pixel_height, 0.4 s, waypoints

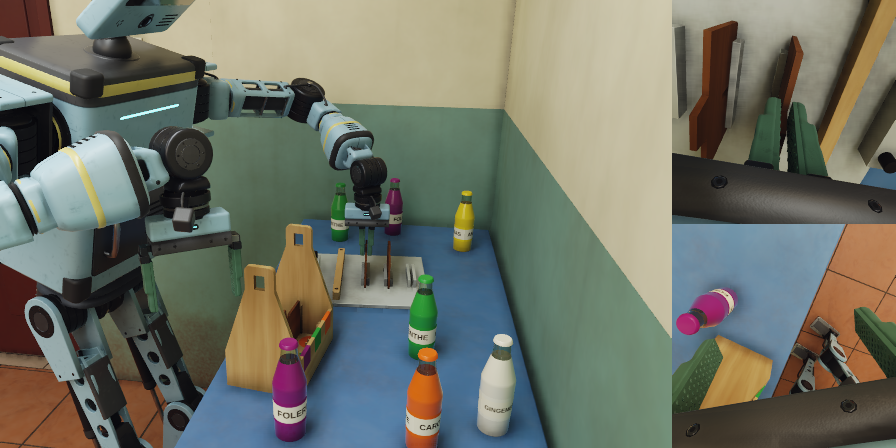R -200 403 771, 5 99 -11, -91 0 -42, 110. L 85 600 1404, 0 100 0, -100 0 6, 8. Base. Camera 697, 0 35 94, 100 -1 0

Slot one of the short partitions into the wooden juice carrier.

R195293294 L365246104500500500492 B500500500
